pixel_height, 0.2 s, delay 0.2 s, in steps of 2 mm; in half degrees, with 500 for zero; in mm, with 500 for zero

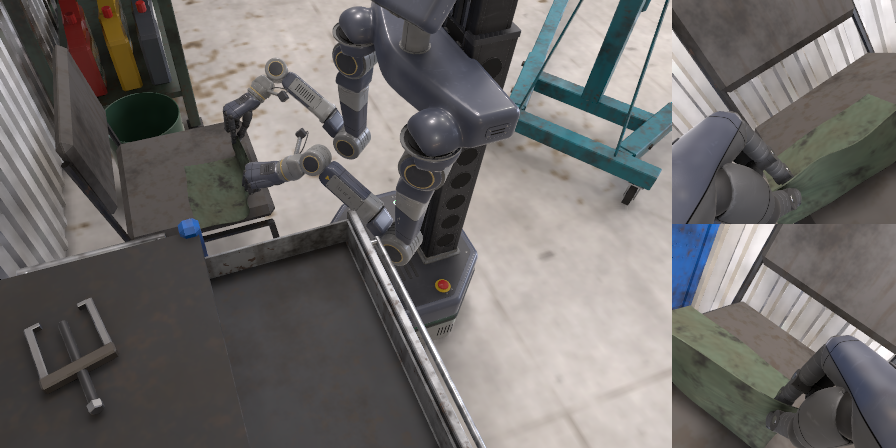R -297 1099 1231, -21 92 -32, -80 -35 -48, 0, tips 15 39 125, 17 52 126, 6 45 62, -10 42 56, -22 41 51. L -229 1096 1034, -37 91 19, 93 36 8, 0, tips 14 -38 125, 17 -51 125, 6 -45 63, -10 -43 56, -22 -42 51. Camera 1664, 0 77 63, 100 0 0

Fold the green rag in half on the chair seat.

R223134294509501477500t501523491i503479491m500500500r500500500l500500500 L239182295508500477500t502481493i503518492m500501500r500500500l500500500
